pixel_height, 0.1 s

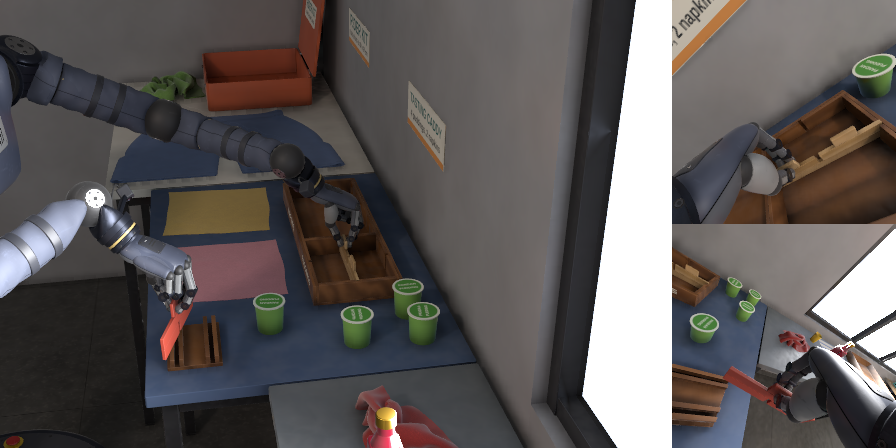R -276 788 1304, 10 99 -2, 98 -10 -14, 1, tips 14 37 124, 24 52 125, 6 53 125, -10 43 56, -22 42 51. L 10 895 1739, 7 100 -2, -97 6 -22, 1, tips 16 -38 124, 24 -53 126, 7 -54 125, -10 -43 56, -22 -42 51. Base. Camera 960, 0 44 90, 100 1 0

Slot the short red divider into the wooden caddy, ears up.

R175302173500500500499t501518493i498492497m500493496r500499500l501500500 L344240062500500500499t504479491i497511496m499508496r500500500l501501501
